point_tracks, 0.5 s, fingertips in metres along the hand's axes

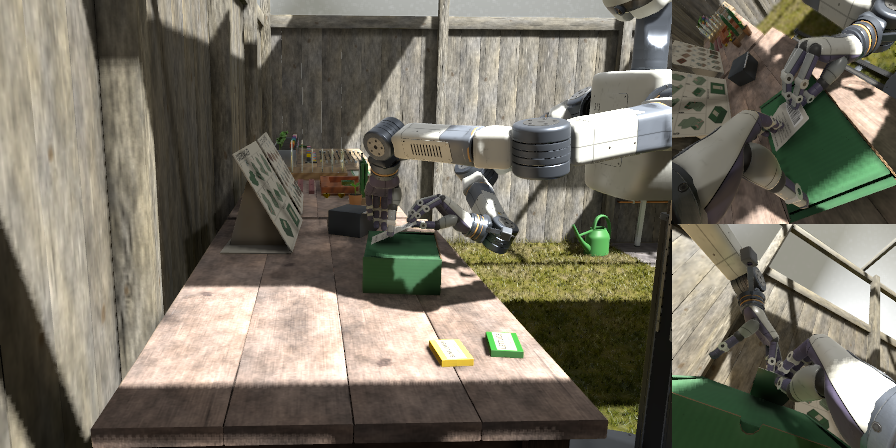R 183 -6 1454, -93 34 -15, -32 -94 -10, 0, tips 15 43 124, 21 53 126, 4 54 125, -13 49 121, -28 50 109. L 119 10 1392, -1 99 11, -5 11 -99, 96, tips 15 13 123, 21 -106 124, 4 -106 125, -13 -107 121, -28 -104 103. Base. Camera 428, 0 -98 -21
0: (460.1, 203.4, 1.471)
1: (415.0, 224.6, 1.455)
2: (412.3, 216.5, 1.453)
3 thumb: (0.015, 0.043, 0.124)
4 index: (0.021, 0.053, 0.126)
5 middle: (0.004, 0.054, 0.125)
6 ring: (-0.013, 0.049, 0.121)
7 little: (-0.028, 0.050, 0.109)
10: (389.5, 173.4, 1.379)
11: (389.7, 230.5, 1.334)
12: (387.6, 224.6, 1.449)
13 thumb: (0.015, 0.013, 0.123)
14 index: (0.021, -0.106, 0.124)
15 middle: (0.004, -0.106, 0.125)
16 ring: (-0.013, -0.107, 0.121)
17 little: (-0.028, -0.104, 0.103)
base: (0.000, 0.000, 0.000)

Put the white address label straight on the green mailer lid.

0: (460.1, 203.3, 1.471)
1: (415.2, 224.8, 1.455)
2: (412.4, 216.7, 1.453)
3 thumb: (0.017, 0.056, 0.119)
4 index: (0.020, 0.042, 0.122)
5 middle: (0.004, 0.049, 0.123)
10: (390.3, 185.9, 1.396)
11: (390.3, 242.7, 1.351)
12: (388.3, 235.8, 1.467)
15 middle: (0.004, -0.107, 0.125)
17 little: (-0.029, -0.105, 0.102)
